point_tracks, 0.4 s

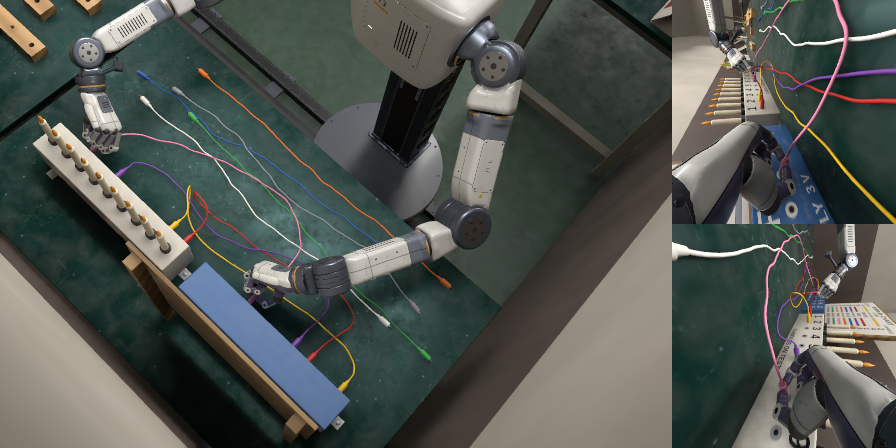R -571 -177 1561, -50 75 43, 78 61 -16, 2, tips 18 35 106, 18 58 108, 7 46 63, -10 43 56, -22 42 51. L -186 167 1468, -57 69 44, 69 69 -19, 1, tips 18 -35 106, 18 -58 108, 7 -45 62, -10 -43 56, -22 -42 51. Base. Camera 1490, 9 -35 -93
0: (111.9, 106.3, 1.509)
1: (90.5, 145.5, 1.562)
2: (97.1, 150.9, 1.559)
3: (0.018, 0.035, 0.106)
4: (0.018, 0.058, 0.108)
5: (0.007, 0.046, 0.063)
6: (-0.010, 0.043, 0.056)
7: (-0.022, 0.042, 0.051)
10: (280.3, 261.9, 1.416)
11: (254.7, 301.3, 1.466)
12: (248.3, 294.5, 1.471)
13: (0.018, -0.035, 0.106)
14: (0.018, -0.058, 0.108)
15: (0.007, -0.045, 0.062)
16: (-0.010, -0.043, 0.056)
17: (-0.022, -0.042, 0.051)
base: (0.000, 0.000, 0.000)

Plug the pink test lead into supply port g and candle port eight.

0: (110.6, 107.3, 1.508)
1: (89.4, 146.7, 1.561)
2: (95.5, 151.8, 1.558)
3: (0.019, 0.046, 0.101)
4: (0.020, 0.049, 0.103)
10: (278.7, 263.3, 1.414)
11: (252.9, 302.6, 1.465)
12: (246.9, 296.2, 1.469)
13: (0.020, -0.047, 0.100)
14: (0.020, -0.048, 0.103)
15: (0.007, -0.045, 0.063)
16: (-0.011, -0.043, 0.056)
17: (-0.021, -0.042, 0.051)
